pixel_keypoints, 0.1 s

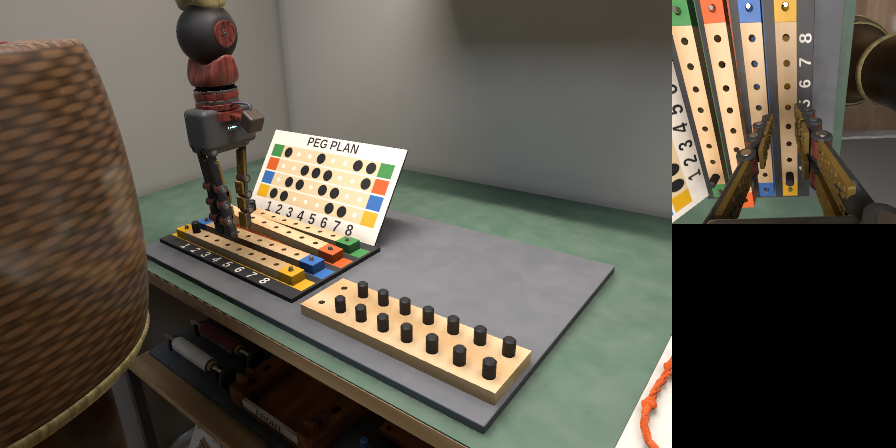R -161 -8 819, 6 92 39, -66 33 -67, 26. Camera 386, -6 -92 -39

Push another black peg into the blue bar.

R415388454436496457413510456
